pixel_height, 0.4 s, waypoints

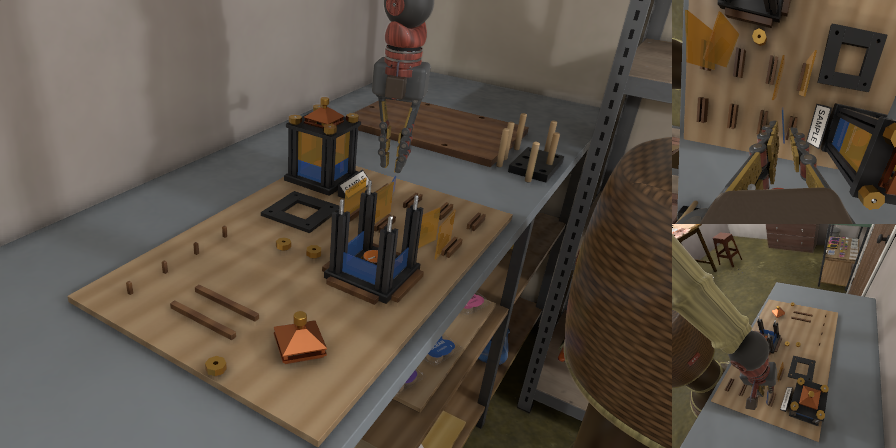R 128 447 1031, 0 100 -1, -95 0 32, 17. Camera 546, 2 50 87, 100 -5 0

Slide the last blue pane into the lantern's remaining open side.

R390180052501499500500
